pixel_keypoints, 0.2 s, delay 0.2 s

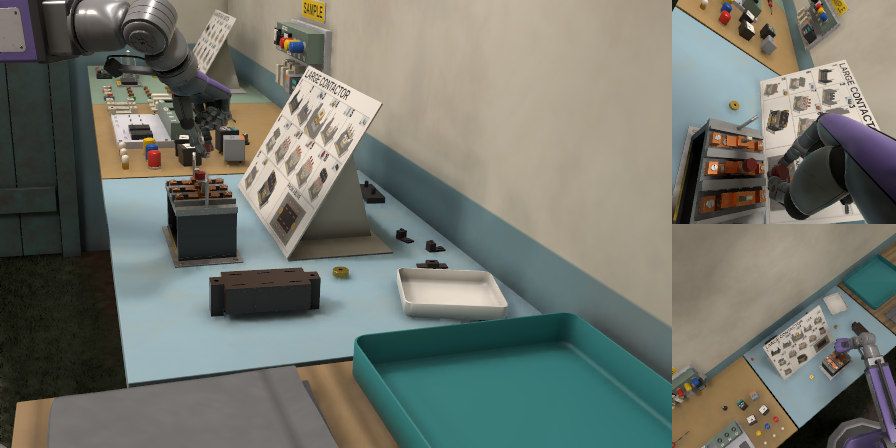R -215 -127 1215, 15 95 28, 30 -31 90, 0, tips 17 37 121, 15 64 122, 7 33 70, -8 29 64, -17 31 56. Base. Camera 479, 5 -94 -34

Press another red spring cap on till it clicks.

R351302491363415490368411490t501508497i501491498m500500500r500500499l500500501 B500500500
